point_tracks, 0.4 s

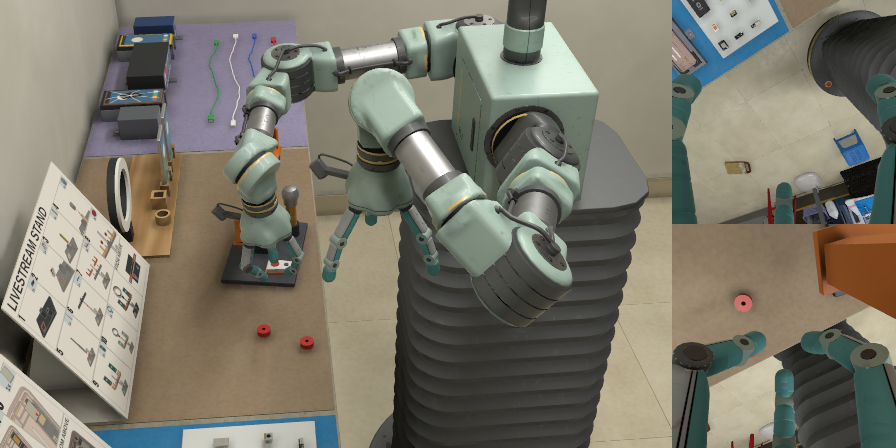R -111 79 1639, 11 72 68, 78 -49 39, 36, tips 0 -26 147, 22 13 146, -22 13 146. L 59 38 1263, 1 81 59, -8 -58 81, 142, tips 0 82 147, 71 -41 147, -71 -41 147. Base. Camera 1959, -1 -81 -59
0: (262.9, 218.5, 1.557)
1: (261.5, 274.1, 1.628)
2: (286.2, 258.5, 1.650)
3: (0.000, -0.026, 0.147)
4: (0.022, 0.013, 0.146)
5: (-0.022, 0.013, 0.146)
10: (378.1, 178.6, 1.193)
11: (370.2, 217.0, 1.328)
12: (383.9, 287.4, 1.197)
13: (0.000, 0.082, 0.147)
14: (0.071, -0.041, 0.147)
15: (-0.071, -0.041, 0.147)
base: (0.000, 0.000, 0.000)

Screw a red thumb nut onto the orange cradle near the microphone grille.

0: (248.4, 264.6, 1.571)
1: (245.7, 315.2, 1.647)
2: (273.7, 303.5, 1.661)
3: (0.000, -0.027, 0.146)
5: (-0.023, 0.014, 0.146)
10: (378.0, 178.6, 1.193)
11: (370.3, 217.0, 1.328)
12: (384.0, 287.4, 1.197)
